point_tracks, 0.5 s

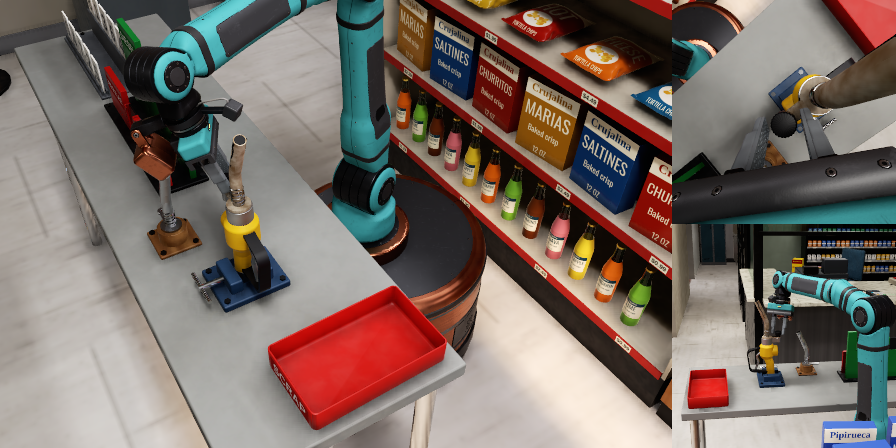R -195 -81 1202, 35 67 66, 8 68 -73, 37. Camera 1789, -1 -74 -68
0: (191.0, 124.9, 1.123)
1: (224.9, 166.7, 1.223)
2: (223.7, 187.2, 1.181)

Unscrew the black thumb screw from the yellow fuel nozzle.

0: (205.5, 111.4, 1.151)
1: (239.4, 170.1, 1.215)
2: (210.5, 182.1, 1.191)
